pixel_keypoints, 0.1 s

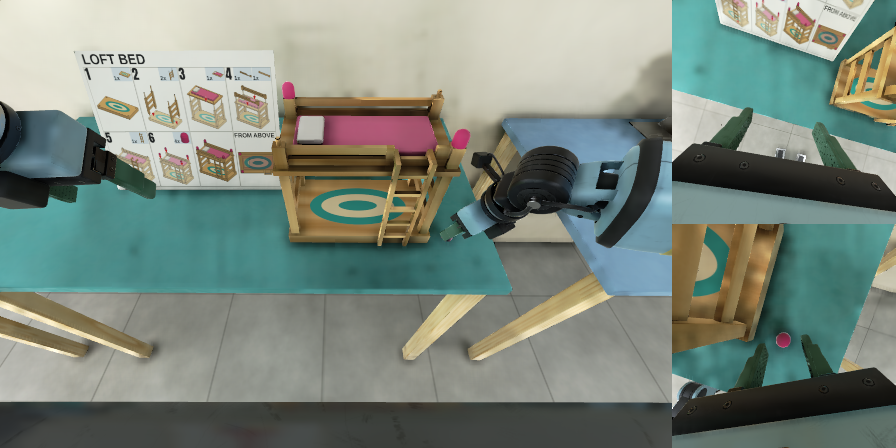R 252 11 568, -15 34 93, 87 -40 29, 47. L -276 -41 325, -3 21 98, 100 -5 4, 84. Base. Head 0 53. Camera 502, 0 -60 -80

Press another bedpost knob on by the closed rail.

R653478534603520528626501527 E500500
